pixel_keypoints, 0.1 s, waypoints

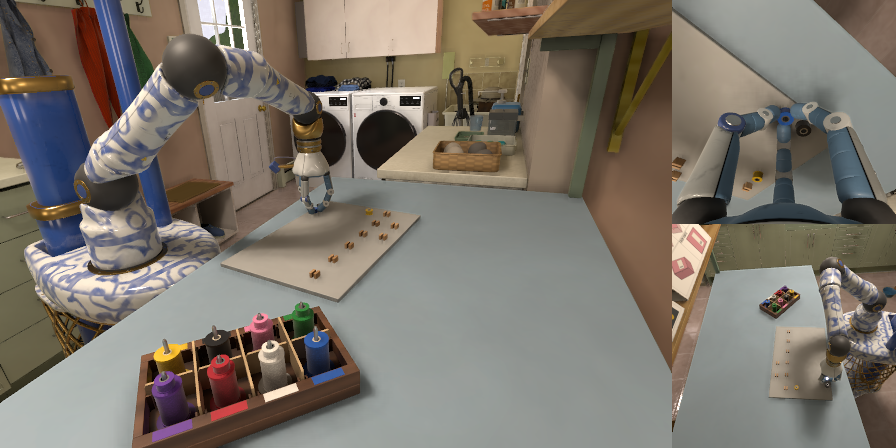R -58 -45 981, 5 92 40, 37 -39 85, 15, tips 0 -13 147, 15 8 148, -14 8 147. Base. Camera 365, -5 -92 -39

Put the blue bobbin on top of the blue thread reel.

R474393487475464493479461480t500513493i481489489m518490489 B500500500
